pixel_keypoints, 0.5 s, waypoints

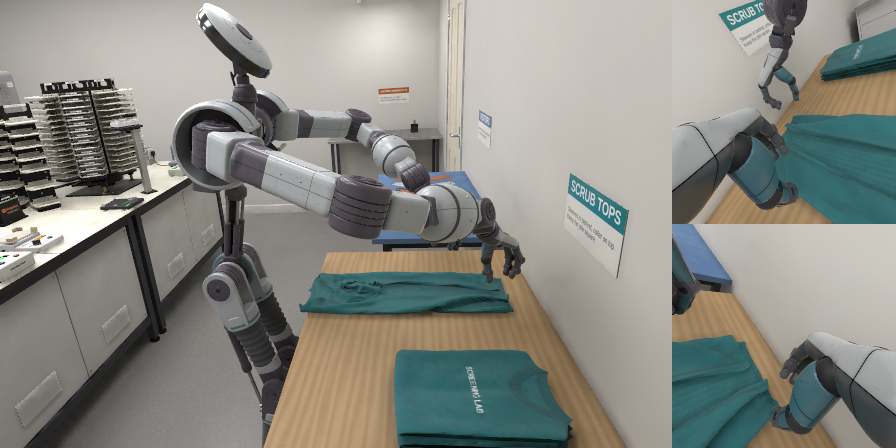R 496 151 1342, 8 94 33, 91 -21 36, 50, tips 21 23 153, 30 93 154, 6 93 154. L 373 66 1544, 12 96 26, -68 -12 73, 50, tips 21 -23 153, 30 -93 154, 6 -93 154. Base. Camera 763, -7 -94 -35

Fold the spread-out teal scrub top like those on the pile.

R667528502653585507676579499t500500500i500500500m500500500 L644492478632540479656543488t501500500i500501500m500500500 B500500500
